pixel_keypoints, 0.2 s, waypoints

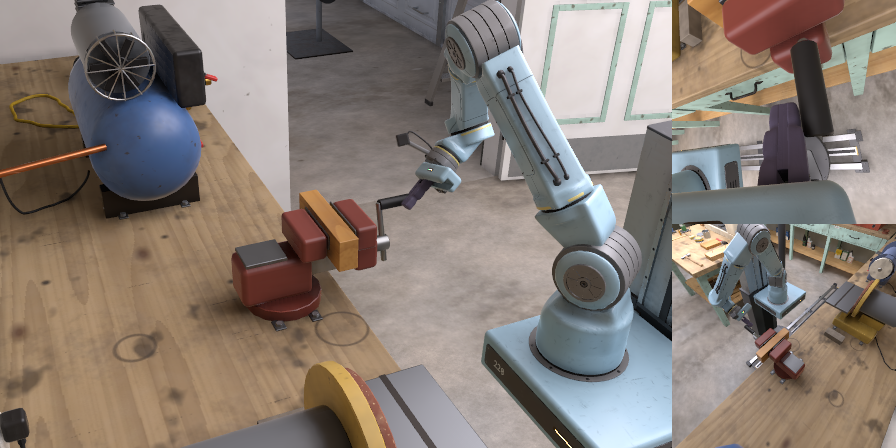R 145 -42 1486, -63 77 -11, -38 -18 91, 0. Base. Camera 888, 1 -86 -52

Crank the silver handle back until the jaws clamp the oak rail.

R596390530561459530558456530
